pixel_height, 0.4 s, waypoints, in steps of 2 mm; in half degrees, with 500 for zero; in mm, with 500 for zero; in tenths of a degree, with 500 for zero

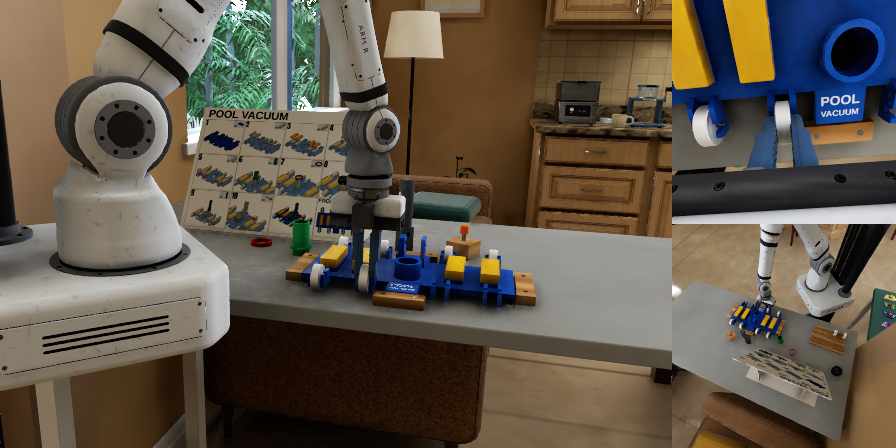R 54 304 916, 0 100 0, 97 0 -26, 13. Base. Camera 1169, 1 24 97, 100 -2 0

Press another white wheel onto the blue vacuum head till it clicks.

R365261439501499500487 B500500500
